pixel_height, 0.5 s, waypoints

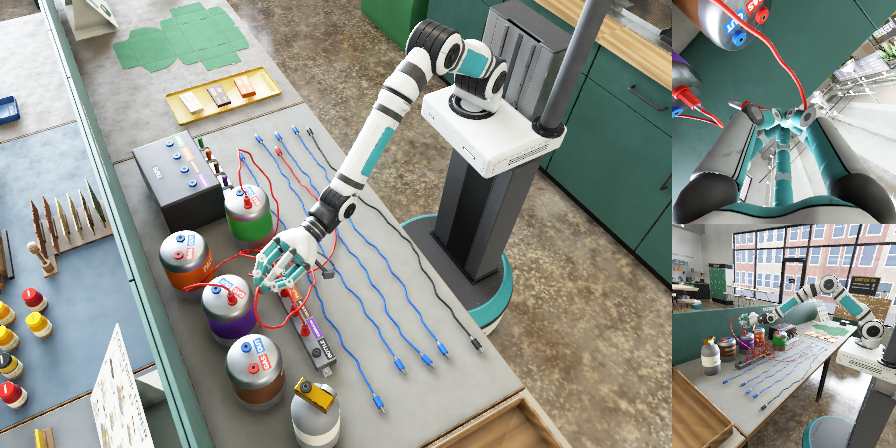R -161 968 615, -64 26 -72, -31 -95 -7, 7, tips 0 -11 146, 4 -2 143, 9 7 145, -8 9 145, -12 -2 144. Base. Camera 1285, 0 78 63, 100 0 0

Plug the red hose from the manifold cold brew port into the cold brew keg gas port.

R253339275460497493504t500520486i479508483m481479479r517479480l523505483 B500500500
